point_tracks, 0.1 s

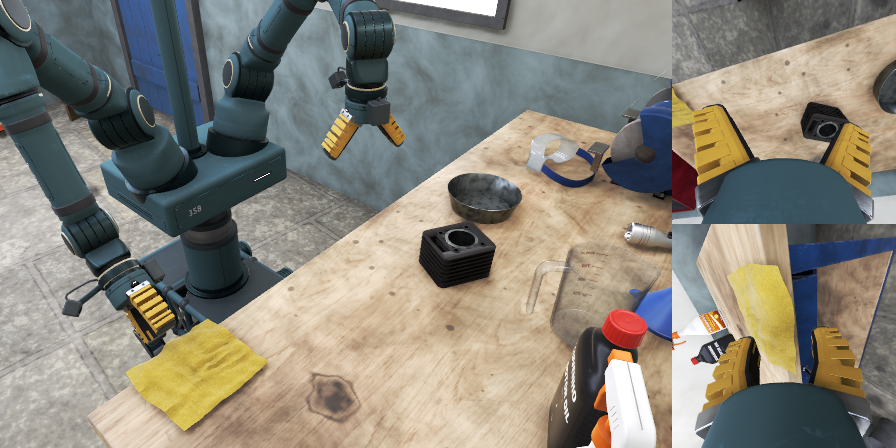R -287 172 785, 59 80 -6, -47 41 78, 55. L 49 -131 860, 0 82 58, 91 -24 34, 87. Camera 1517, 1 -82 -58
0: (115.9, 269.1, 0.792)
1: (162.5, 323.2, 0.756)
2: (153.8, 334.2, 0.814)
10: (365.4, 82.6, 0.791)
11: (389.2, 143.7, 0.878)
12: (335.4, 154.8, 0.842)

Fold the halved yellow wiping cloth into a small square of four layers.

0: (122.1, 279.5, 0.790)
1: (168.6, 335.1, 0.761)
2: (161.1, 343.2, 0.807)
10: (365.6, 82.9, 0.791)
11: (389.4, 144.0, 0.878)
12: (335.5, 155.1, 0.842)
